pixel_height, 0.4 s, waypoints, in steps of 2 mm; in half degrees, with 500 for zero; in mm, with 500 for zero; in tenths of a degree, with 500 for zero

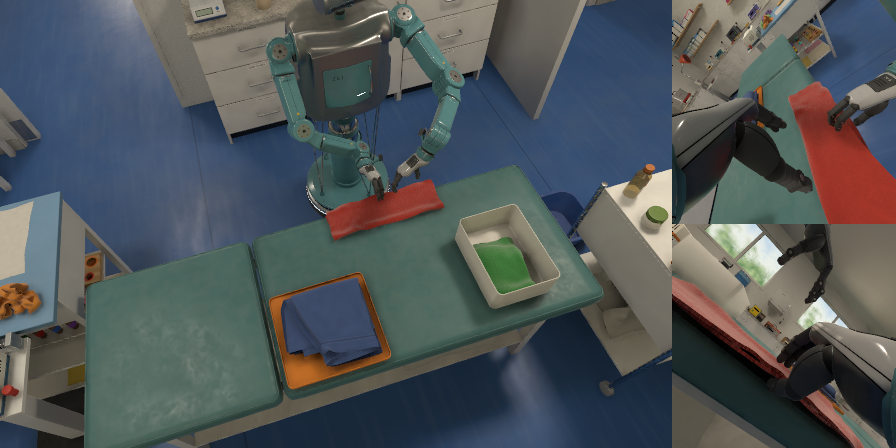R 75 1537 1121, 21 69 -70, 20 -73 -66, 29, tips 16 26 124, 21 68 125, 4 71 125. L 169 1371 1061, 0 100 0, 87 0 49, 88, tips 15 5 124, 21 -95 127, 4 -99 125. Base. Camera 2253, -6 84 54, 100 7 0

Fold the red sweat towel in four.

R379195359507500502491t499504500i500495501m500494500 L405181441500500500501t500500500i501496498m500500500 B500500500
